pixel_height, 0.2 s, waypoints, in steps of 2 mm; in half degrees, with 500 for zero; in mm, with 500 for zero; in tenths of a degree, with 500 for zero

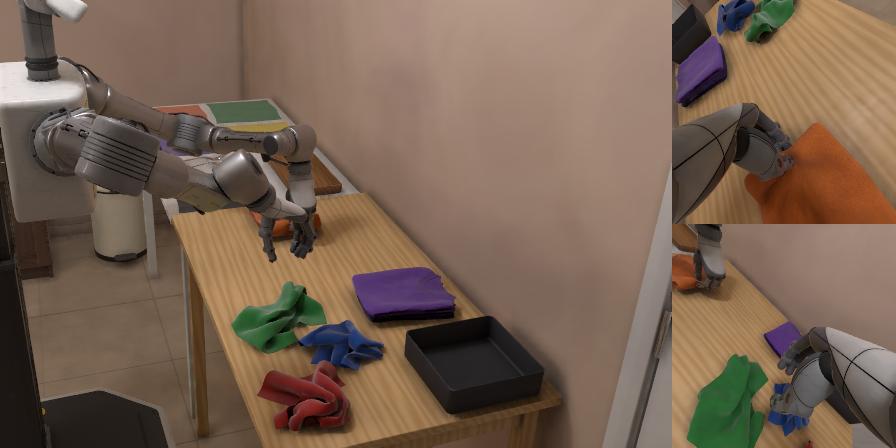R -81 774 1431, 0 100 0, 83 0 56, 39, tips 14 23 134, 25 78 135, 7 78 135, -12 79 131. L -81 927 1875, -14 91 38, -32 -40 86, 1, tips 18 -44 133, 25 -62 135, 7 -61 134, -11 -57 131. Base. Camera 1747, 2 44 90, 100 -4 0

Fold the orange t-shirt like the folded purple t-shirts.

R283251486500500500499t500500500i500499500m500499500r500500500 L292217416500500500499t501486494i498512496m500503499r500501500 B500500500
